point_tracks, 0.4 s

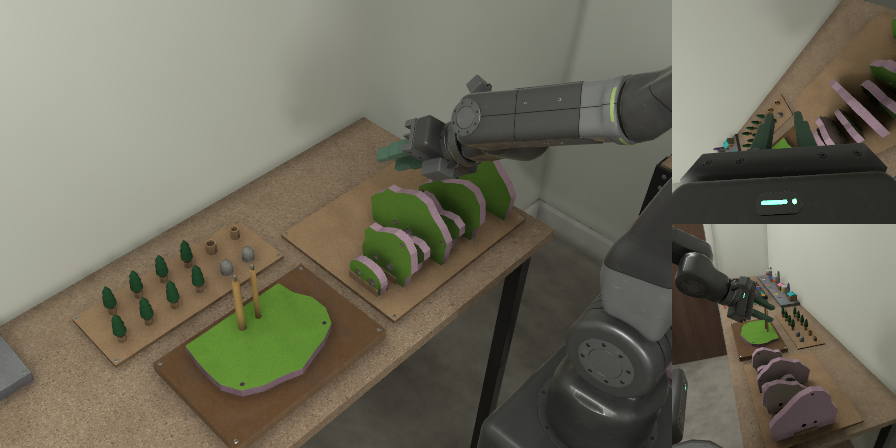R 87 -98 1182, -65 11 76, 74 31 59, 28. Base. Camera 972, -1 -73 -68
0: (453.5, 143.1, 1.091)
1: (381.7, 151.9, 1.168)
2: (403.9, 163.4, 1.196)
base: (0.000, 0.000, 0.000)

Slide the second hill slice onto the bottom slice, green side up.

0: (457.9, 109.4, 1.131)
1: (396.0, 138.6, 1.215)
2: (420.6, 142.7, 1.240)
